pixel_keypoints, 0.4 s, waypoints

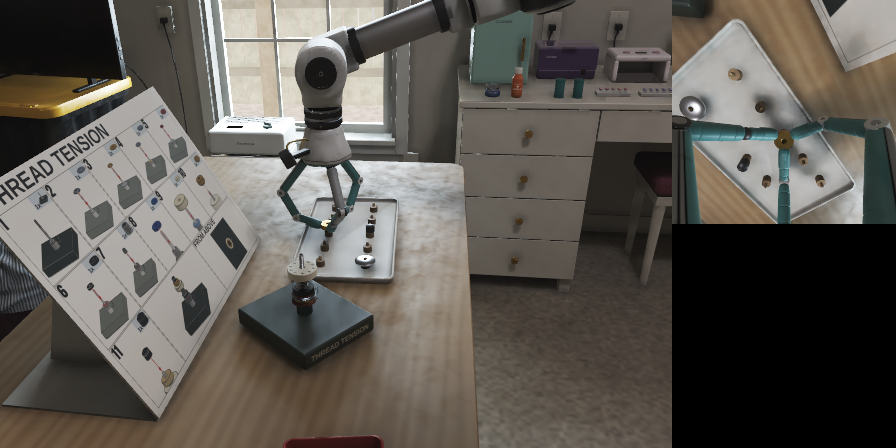R -13 25 1057, 3 89 45, -29 -42 86, 19, tips 0 -16 167, 14 8 167, -14 8 167. Base. Camera 494, -3 -89 -45

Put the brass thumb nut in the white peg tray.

R489425501494527507489518495t500504498i493497497m507496496 B500500500
